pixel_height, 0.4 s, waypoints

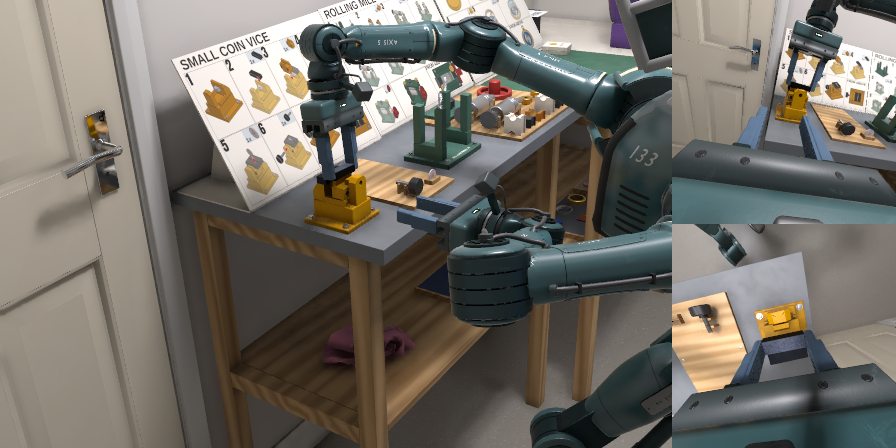R -26 524 1293, 8 99 -14, -59 -7 -80, 55. L 87 547 1154, -80 -1 61, 61 1 80, 46. Base. Camera 621, -3 44 90, 100 6 0

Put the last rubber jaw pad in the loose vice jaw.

R339169093503500502497 L414209074
